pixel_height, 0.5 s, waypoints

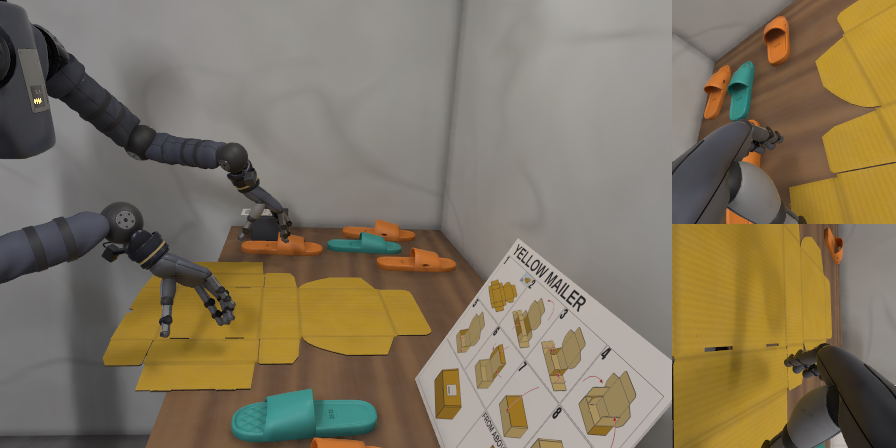R -236 465 924, 30 85 -44, 70 12 70, 96, tips 15 -12 123, 21 106 124, 4 106 125, -13 107 122, -28 104 102. L -167 439 1378, -14 99 -2, -90 -13 -41, 96, tips 15 12 123, 21 -106 124, 4 -106 125, -13 -107 122, -28 -104 102. Base. Camera 529, 1 28 96, 100 -4 0

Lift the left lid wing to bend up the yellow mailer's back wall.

R175311060511458514500t500500500i500500500 L277232103443452497500t500500500i500501500 B500500500
